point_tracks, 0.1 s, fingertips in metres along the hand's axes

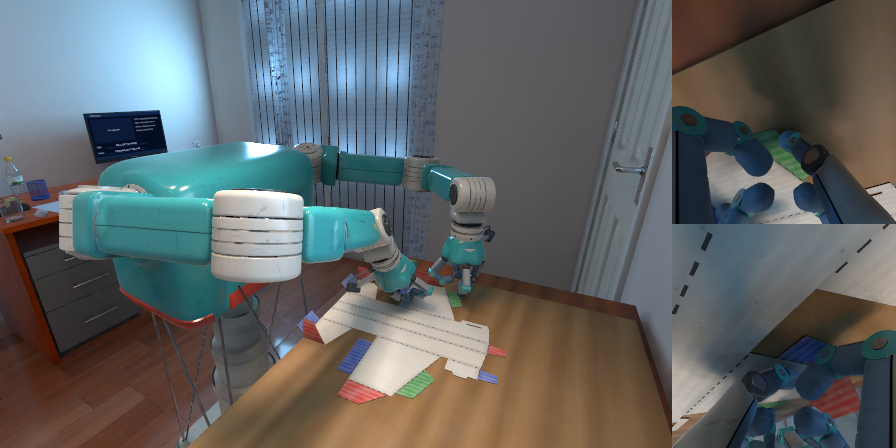R 158 157 741, 46 68 57, 46 -73 50, 0, tips 0 6 119, 19 0 91, 0 19 91, -19 0 91. L 263 143 741, 1 94 35, 99 5 -15, 10, tips 0 4 126, 19 0 91, 0 -19 91, -19 0 91. Base. Camera 1220, -3 -94 -34
0: (387.3, 261.5, 0.672)
1: (406.7, 299.9, 0.736)
2: (410.0, 292.1, 0.746)
3 thumb: (0.000, 0.006, 0.119)
4 index: (0.019, 0.000, 0.091)
5 middle: (0.000, 0.019, 0.091)
6 ring: (-0.019, 0.000, 0.091)
10: (464.4, 238.0, 0.699)
11: (464.7, 290.1, 0.738)
12: (450.3, 289.1, 0.743)
13 thumb: (0.000, 0.004, 0.126)
14 index: (0.019, 0.000, 0.091)
15 middle: (0.000, -0.019, 0.091)
16 ring: (-0.019, 0.000, 0.091)
base: (0.000, 0.000, 0.000)

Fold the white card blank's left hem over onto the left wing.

0: (387.7, 265.7, 0.677)
1: (404.3, 309.0, 0.733)
2: (411.7, 291.5, 0.756)
3 thumb: (0.000, -0.020, 0.131)
4 index: (0.020, 0.000, 0.091)
5 middle: (0.000, 0.020, 0.091)
6 ring: (-0.020, 0.000, 0.091)
10: (473.8, 241.0, 0.699)
11: (463.5, 292.5, 0.742)
12: (450.7, 289.7, 0.744)
13 thumb: (0.000, 0.001, 0.124)
